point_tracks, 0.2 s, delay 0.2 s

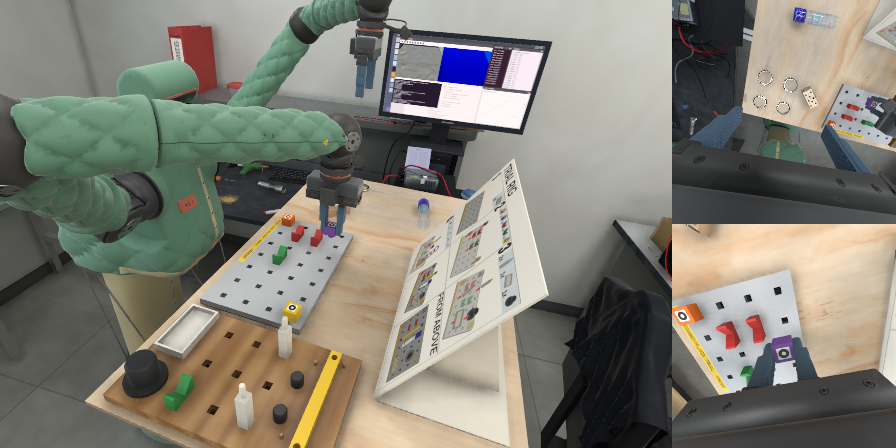R -10 8 803, -7 86 51, 94 22 -24, 25. L 75 -354 938, -7 85 52, -27 49 -83, 110. Base. Camera 1581, 6 -85 -52
0: (334.4, 176.8, 0.742)
1: (321.3, 224.3, 0.809)
2: (340.2, 228.8, 0.798)
10: (369.1, 35.1, 0.876)
11: (358.4, 91.5, 0.884)
12: (368.6, 82.8, 0.992)
base: (0.000, 0.000, 0.000)

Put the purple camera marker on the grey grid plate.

0: (345.1, 175.2, 0.807)
1: (334.4, 219.6, 0.873)
2: (347.8, 222.7, 0.865)
10: (369.5, 35.4, 0.877)
11: (358.8, 91.7, 0.886)
12: (368.9, 83.0, 0.994)
